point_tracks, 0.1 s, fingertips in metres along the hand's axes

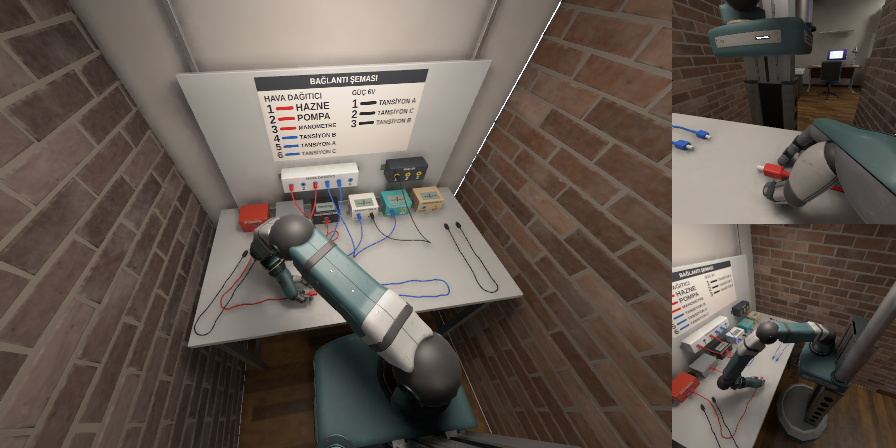R -96 254 827, 68 41 61, 11 76 -64, 17, tips 16 22 125, 15 66 126, 6 43 74. Base. Head -7 50. Camera 811, 0 -64 -77
0: (282.3, 283.7, 0.754)
1: (308.8, 287.0, 0.839)
2: (309.1, 296.7, 0.815)
3 thumb: (0.016, 0.022, 0.125)
4 index: (0.015, 0.066, 0.126)
5 middle: (0.006, 0.043, 0.074)
base: (0.000, 0.000, 0.000)
head: (-0.119, 0.874)

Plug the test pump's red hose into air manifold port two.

0: (282.3, 283.9, 0.753)
1: (308.7, 288.2, 0.836)
2: (309.1, 295.9, 0.817)
3 thumb: (0.015, 0.028, 0.125)
4 index: (0.015, 0.060, 0.126)
5 middle: (0.006, 0.044, 0.073)
base: (0.000, 0.000, 0.001)
